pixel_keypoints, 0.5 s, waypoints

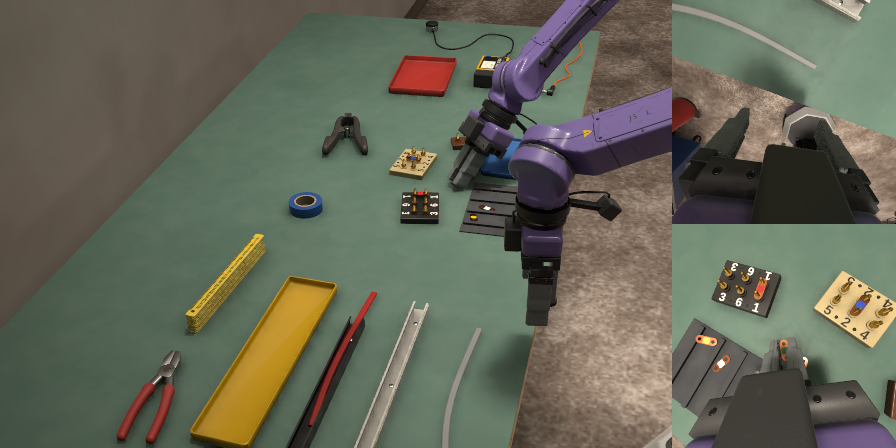R 232 -87 1690, -48 83 29, -38 -49 78, 12. L 274 95 1236, 5 84 55, 13 -55 83, 94. Camera 880, -5 -84 -55

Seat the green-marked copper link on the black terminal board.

R655343498625430499618420496 L703492501
